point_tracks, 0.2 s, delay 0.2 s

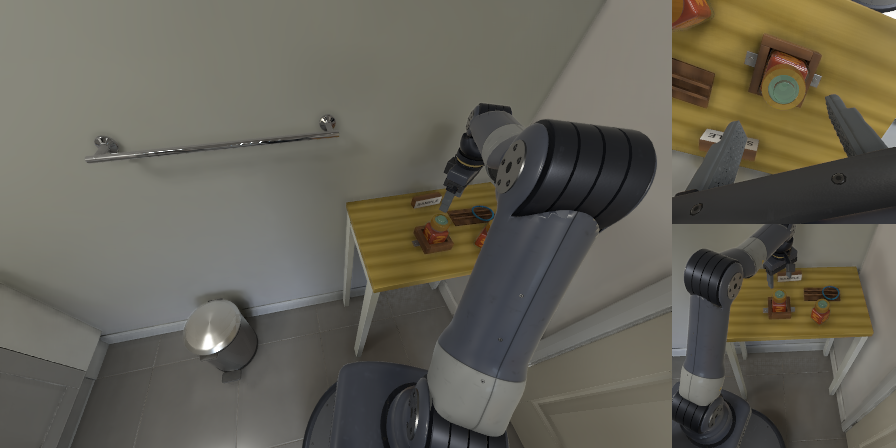R 322 -68 699, 0 66 75, -68 55 -48, 73. Base. Camera 675, 0 -66 -75
0: (467.7, 162.6, 0.609)
1: (458.0, 190.6, 0.722)
2: (442.6, 207.4, 0.677)
base: (0.000, 0.000, 0.000)

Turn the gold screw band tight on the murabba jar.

done
